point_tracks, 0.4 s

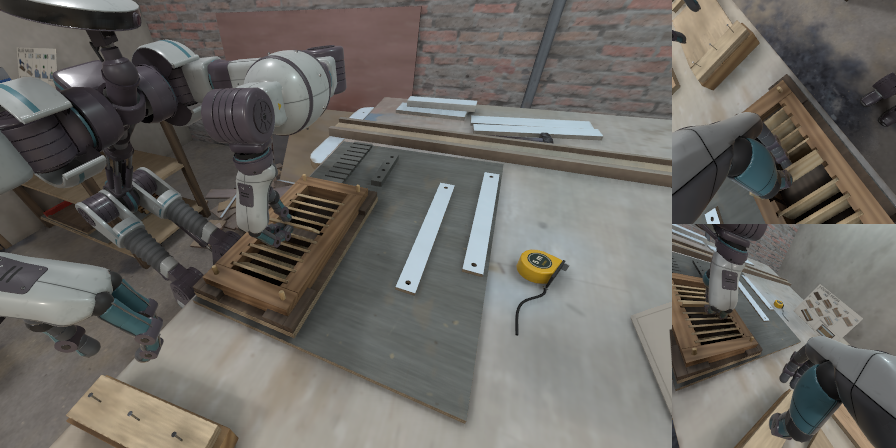R -275 147 386, 8 76 65, 99 -11 1, 53, tips 21 21 153, 30 94 155, 6 95 155. L -114 -5 662, 39 24 89, 29 -95 13, 0, tips 21 -49 153, 30 -69 155, 6 -69 154. Base. Camera 525, -8 -76 -65
0: (50.9, 279.3, 0.309)
1: (86.5, 343.9, 0.386)
2: (144.6, 337.3, 0.387)
3: (0.021, 0.021, 0.153)
4: (0.030, 0.094, 0.155)
5: (0.006, 0.095, 0.155)
10: (246.0, 204.0, 0.555)
11: (283.4, 216.1, 0.663)
12: (280.4, 225.0, 0.661)
13: (0.021, -0.049, 0.153)
14: (0.030, -0.069, 0.155)
15: (0.006, -0.069, 0.154)
base: (0.000, 0.000, 0.000)

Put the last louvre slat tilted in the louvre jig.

0: (50.9, 279.2, 0.308)
1: (86.4, 343.8, 0.386)
2: (144.7, 337.2, 0.386)
10: (249.8, 205.3, 0.565)
11: (286.3, 217.5, 0.673)
12: (283.2, 226.2, 0.670)
13: (0.024, -0.071, 0.145)
14: (0.029, -0.054, 0.149)
15: (0.006, -0.061, 0.151)
